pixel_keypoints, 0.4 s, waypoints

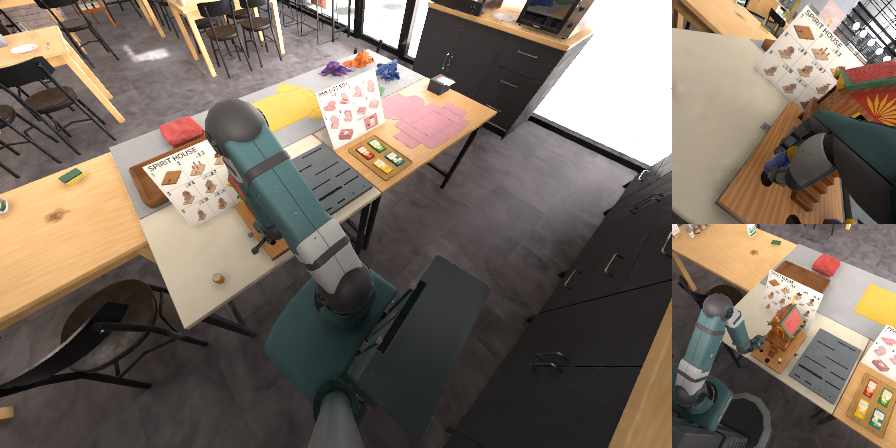R -281 56 907, -4 53 85, -65 -66 38, 17, tips 15 29 124, 21 61 126, 4 62 125. Base. Head -51 58. Camera 864, 0 -53 -85

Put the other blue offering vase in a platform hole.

R427495519435522520432517514t502516496i500490497m501497499 B500500500 E500500
